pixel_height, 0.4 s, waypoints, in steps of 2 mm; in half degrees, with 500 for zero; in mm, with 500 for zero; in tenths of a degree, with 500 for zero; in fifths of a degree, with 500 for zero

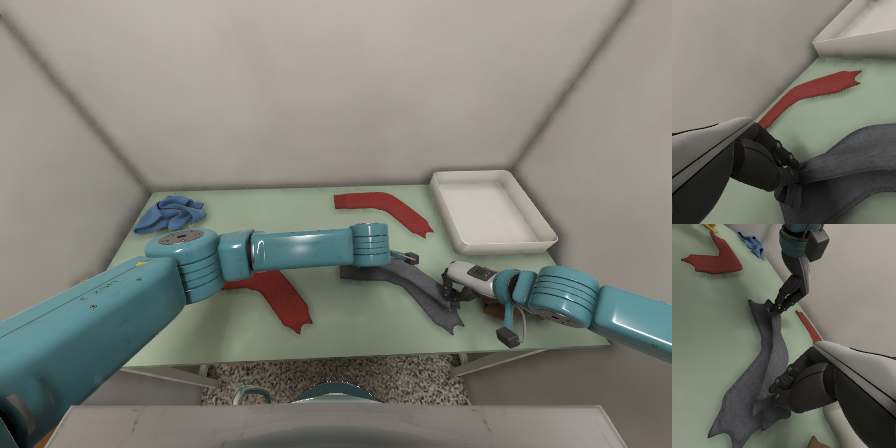R 261 536 214, 0 100 0, -53 0 85, 0, tips 14 40 125, 24 48 125, 4 50 126. L 68 534 327, 0 100 0, 2 0 -100, 0, tips 15 -38 125, 25 -48 125, 3 -47 125. Base. Head 0 52. Camera 1387, 0 79 61, 100 0 0

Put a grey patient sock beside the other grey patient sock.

R448295424500500500501t503524490i496488495m501491496 L361252425t502477491i494514494m501505497 B500500500
